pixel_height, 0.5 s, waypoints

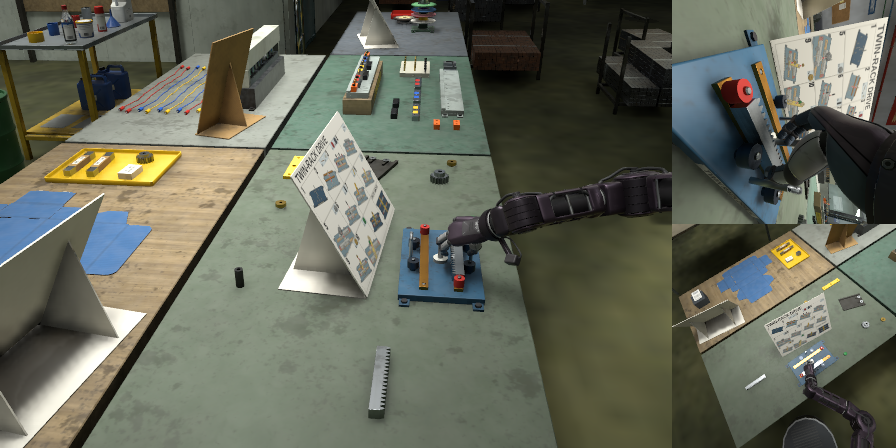R 252 683 1173, 3 80 60, -99 -6 13, 39, tips 13 14 105, 20 65 105, 5 65 105, -8 33 55, -18 33 50. Base. Camera 739, -1 46 89, 100 2 0

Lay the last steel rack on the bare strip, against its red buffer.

R459223121432495510501t500500500i500500500m500500500r500500500l500499500 B500500500
